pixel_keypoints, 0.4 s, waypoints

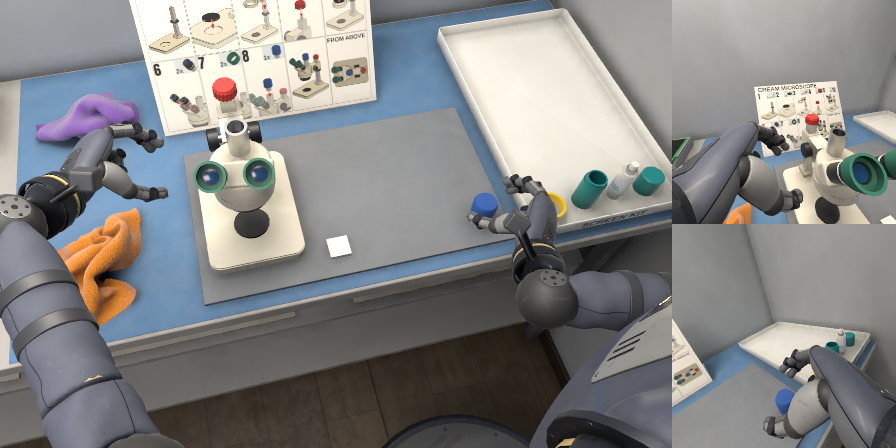R 244 -35 890, -45 -27 85, 76 -61 22, 64, tips 15 7 125, 24 86 125, 6 86 125, -10 40 66, -21 39 60. L -246 -76 782, 55 10 83, 24 93 -28, 56, tips 15 -11 124, 24 -82 126, 6 -83 126, -10 -40 66, -21 -39 60. Base. Camera 1671, 2 -52 -86

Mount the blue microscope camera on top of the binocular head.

R722502546646485538684452542t500500500m500500500r500500500l500500500 L237387500323455500315375501t500501500i500499500m501500500r500500500l500499499 B500500500
